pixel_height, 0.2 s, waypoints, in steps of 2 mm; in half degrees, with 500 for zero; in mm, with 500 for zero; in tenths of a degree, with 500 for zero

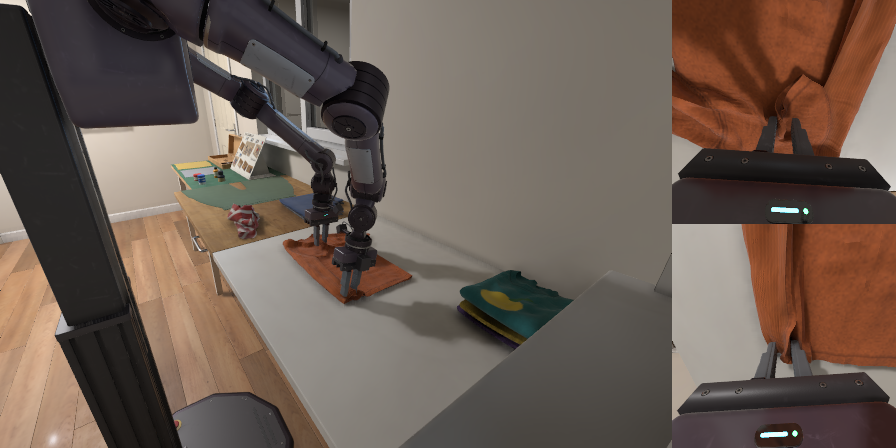R 29 478 678, -17 98 -12, 81 20 54, 20. L -60 473 965, -7 100 -5, -83 -8 -55, 20. Base. Camera 1305, 0 39 92, 100 1 0

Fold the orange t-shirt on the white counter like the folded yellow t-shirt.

R349289413505500494500 L321240415504500495500 B500500500
